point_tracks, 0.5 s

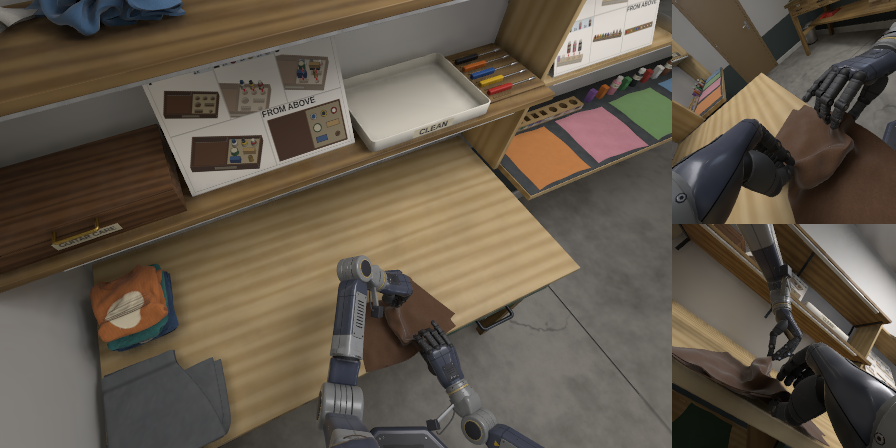R 234 330 1004, -33 -29 90, -26 -89 -38, 27, tips 15 21 125, 21 63 125, 4 64 125, -12 66 122, -28 105 102. L 175 226 1033, 8 61 79, -98 21 -7, 0, tips 15 -36 122, 21 -46 124, 3 -45 124, -13 -47 122, -28 -49 109. Base. Camera 1063, -1 -55 -84
0: (444.7, 369.2, 0.896)
1: (420.1, 347.4, 1.013)
2: (417.3, 334.6, 0.995)
3: (0.015, 0.021, 0.125)
4: (0.021, 0.063, 0.125)
5: (0.004, 0.064, 0.125)
6: (-0.012, 0.066, 0.122)
7: (-0.028, 0.105, 0.102)
10: (398.5, 281.5, 0.938)
11: (392.5, 302.4, 1.032)
12: (399.2, 300.8, 1.034)
13: (0.015, -0.036, 0.122)
14: (0.021, -0.046, 0.124)
15: (0.003, -0.045, 0.124)
16: (-0.013, -0.047, 0.122)
17: (-0.028, -0.049, 0.109)
base: (0.000, 0.000, 0.000)

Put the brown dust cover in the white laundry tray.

0: (445.1, 371.1, 0.898)
1: (420.0, 346.8, 1.011)
2: (418.2, 338.7, 1.000)
3: (0.015, 0.030, 0.125)
4: (0.021, 0.053, 0.126)
5: (0.004, 0.054, 0.125)
6: (-0.012, 0.054, 0.122)
7: (-0.028, 0.104, 0.102)
13: (0.019, -0.066, 0.107)
14: (0.018, -0.028, 0.114)
15: (0.005, -0.038, 0.119)
